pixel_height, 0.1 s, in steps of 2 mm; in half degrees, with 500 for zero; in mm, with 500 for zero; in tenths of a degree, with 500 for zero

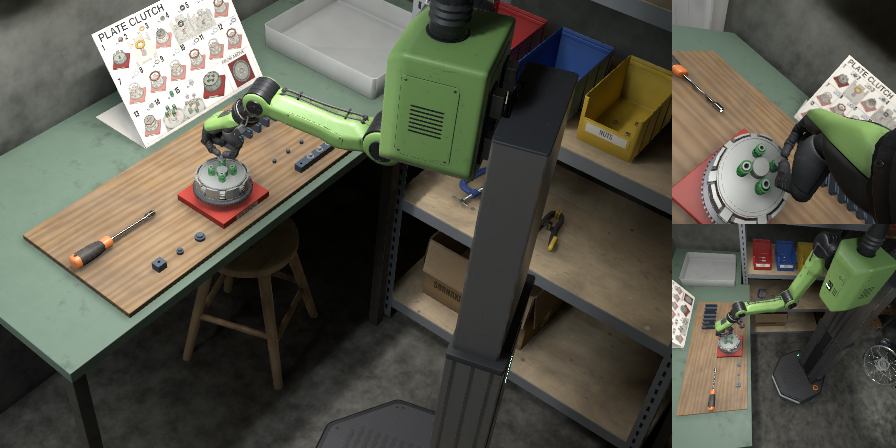R -210 1350 1637, 0 100 0, -87 0 50, 0, tips 16 35 107, 19 54 109, 7 45 70, -10 42 62. Base. Camera 2317, 3 69 73, 100 -4 0

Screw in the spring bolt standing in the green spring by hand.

R221156483500500500501t502499499i499501499m500500499r500500499 B500500500
